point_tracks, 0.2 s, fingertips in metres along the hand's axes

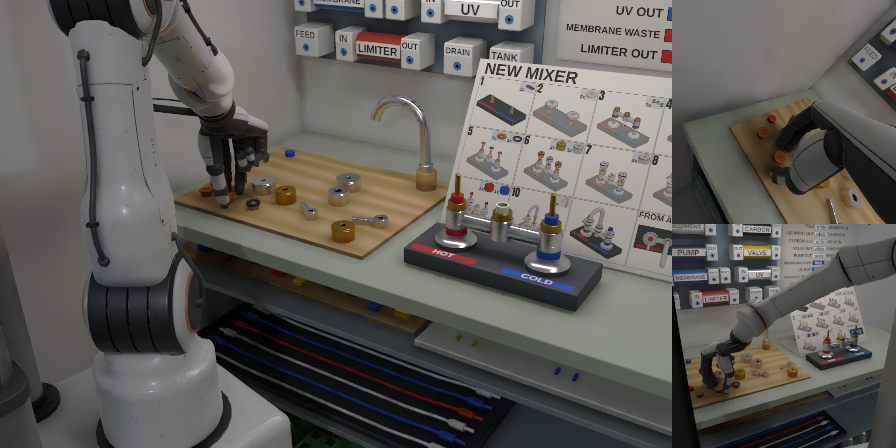R -202 -63 1430, 4 89 45, 14 -45 88, 38, tips 21 37 176, 34 96 178, 9 96 178, -14 57 94, -30 56 85. Base. Camera 587, -4 -90 -43
0: (220.5, 128.9, 1.375)
1: (223.3, 196.0, 1.404)
2: (231.5, 183.2, 1.455)
3 thumb: (0.021, 0.037, 0.176)
4 index: (0.034, 0.096, 0.178)
5 middle: (0.009, 0.096, 0.178)
6 ring: (-0.014, 0.057, 0.094)
7 little: (-0.030, 0.056, 0.085)
base: (0.000, 0.000, 0.000)

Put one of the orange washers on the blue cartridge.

0: (220.6, 130.4, 1.376)
1: (223.5, 197.5, 1.405)
2: (231.7, 184.6, 1.456)
7 little: (-0.031, 0.056, 0.084)
